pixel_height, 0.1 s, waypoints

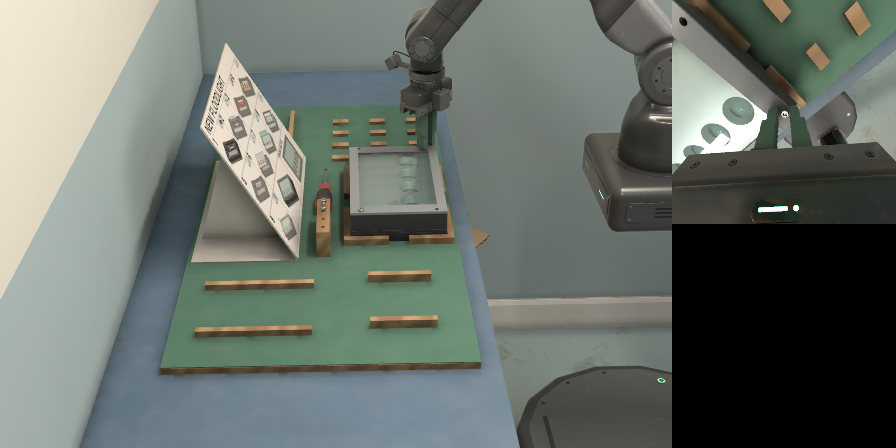R 153 845 1846, 0 100 0, 64 0 77, 14. Base. Camera 932, -1 49 87, 100 3 0

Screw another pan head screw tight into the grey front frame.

R425140087500415500500 B500500500
